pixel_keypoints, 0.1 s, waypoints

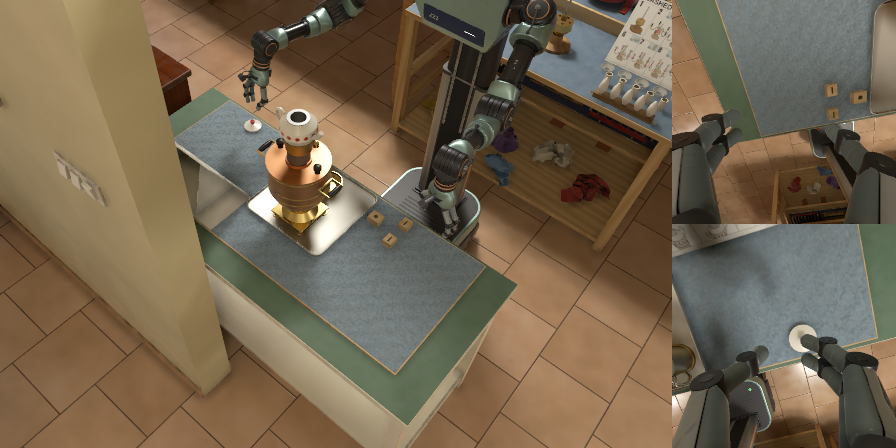R -292 -438 2200, -23 70 68, -61 -65 46, 35, tips 0 -26 146, 12 26 147, -12 27 147. L 280 -13 1722, -4 61 79, -57 -66 49, 92, tips 0 55 145, 12 -55 146, -12 -54 147. Base. Camera 1664, 4 -61 -80

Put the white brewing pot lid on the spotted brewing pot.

R422283534421329535415319532t500506499i500495499m500495499 L605450499584470501613513499t500500500i500500500m500499500 B500500500
